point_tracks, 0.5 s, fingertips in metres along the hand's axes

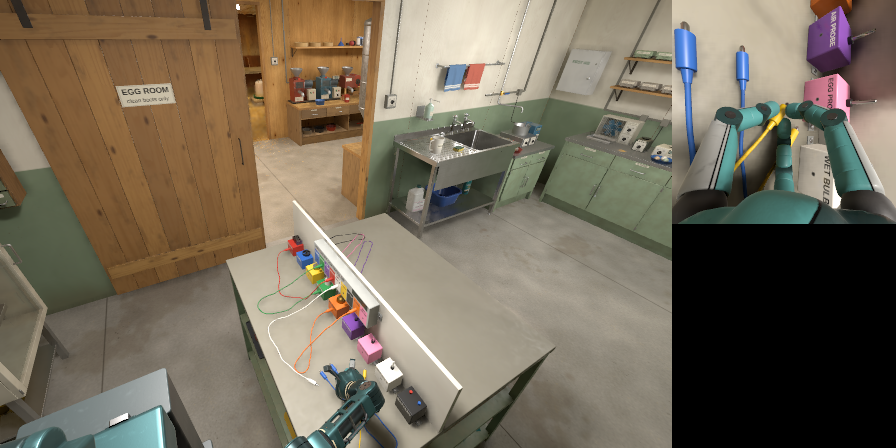R 57 526 1112, 10 3 99, 91 -41 -8, 11, tips 0 -15 152, 10 5 150, -13 7 152. Base. Camera 1943, 3 -83 -56
0: (349.0, 385.3, 0.993)
1: (346.8, 370.3, 1.113)
2: (354.6, 367.1, 1.111)
3 thumb: (0.000, -0.015, 0.152)
4 index: (0.010, 0.005, 0.150)
5 middle: (-0.013, 0.007, 0.152)
base: (0.000, 0.000, 0.000)

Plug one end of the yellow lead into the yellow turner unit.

0: (348.2, 378.2, 0.957)
1: (346.5, 363.1, 1.077)
2: (353.5, 360.2, 1.075)
3 thumb: (0.000, -0.013, 0.151)
5 middle: (-0.010, 0.005, 0.150)
